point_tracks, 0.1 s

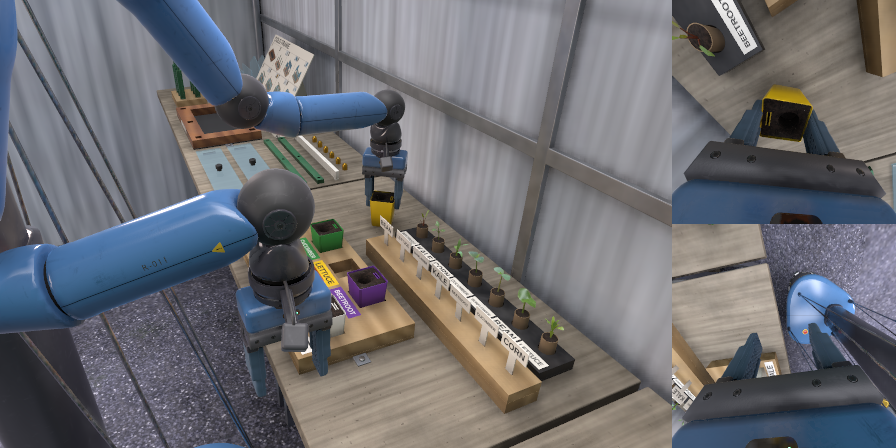R -55 177 602, 1 87 50, -92 21 -34, 67. L 111 -54 1175, 1 86 51, -97 -12 22, 56. Base. Camera 1457, -1 -86 -50
0: (282.2, 290.2, 0.542)
1: (322.2, 359.0, 0.617)
2: (253.8, 381.3, 0.587)
10: (384.4, 152.1, 1.114)
11: (366.7, 198.2, 1.183)
12: (398.5, 201.6, 1.167)
base: (0.000, 0.000, 0.000)

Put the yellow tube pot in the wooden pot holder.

0: (282.1, 290.2, 0.542)
1: (322.2, 359.0, 0.616)
2: (253.8, 381.4, 0.587)
10: (384.7, 146.8, 1.108)
11: (367.5, 193.5, 1.177)
12: (398.2, 196.7, 1.161)
